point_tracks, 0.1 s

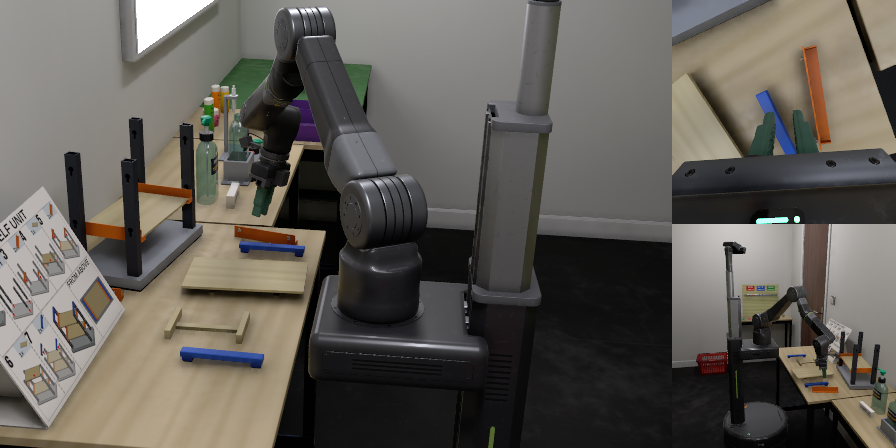R -180 -32 2188, -26 92 29, 43 -15 89, 20. Base. Camera 1669, 3 -93 -37
0: (271.3, 162.0, 2.153)
1: (254.9, 210.6, 2.170)
2: (263.5, 208.3, 2.206)
base: (0.000, 0.000, 0.000)

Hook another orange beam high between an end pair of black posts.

0: (270.0, 162.2, 2.168)
1: (262.7, 212.2, 2.192)
2: (269.8, 207.5, 2.228)
